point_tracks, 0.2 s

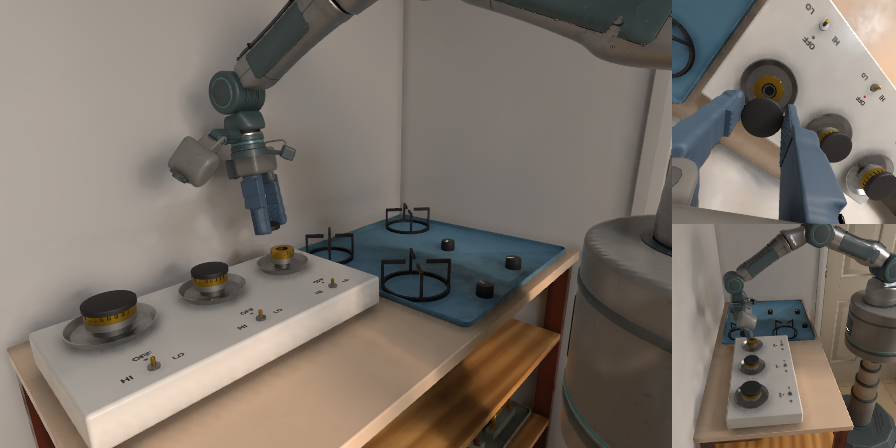R -136 7 819, 16 97 17, -33 22 -92, 49. Base. Camera 387, -3 -96 -28
0: (250.5, 163.5, 0.798)
1: (271.4, 222.8, 0.851)
2: (253.7, 231.1, 0.788)
base: (0.000, 0.000, 0.000)

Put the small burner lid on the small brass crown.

0: (263.1, 171.6, 0.794)
1: (283.1, 230.8, 0.845)
2: (266.9, 239.5, 0.785)
